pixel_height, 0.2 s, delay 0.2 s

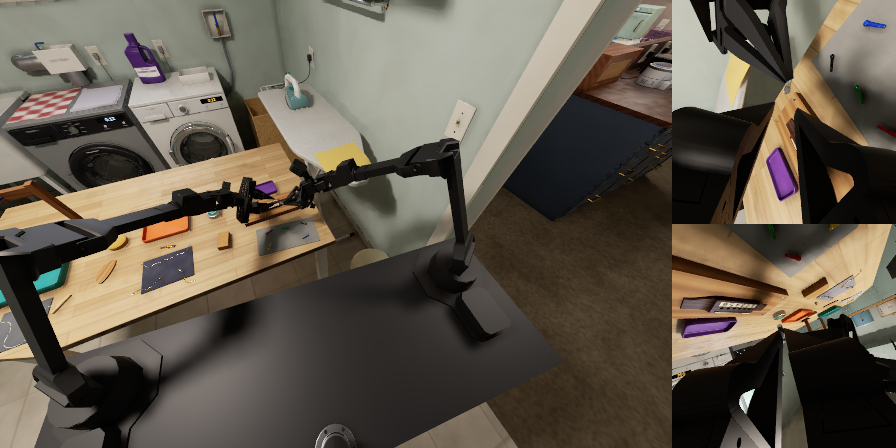R -181 578 570, -87 50 -2, -8 -18 -98, 3. L -233 569 564, 66 53 53, -32 84 -44, 20. Camera 701, 0 78 63, 100 0 0

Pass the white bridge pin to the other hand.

R285201123500500500497 L276201123500503503500
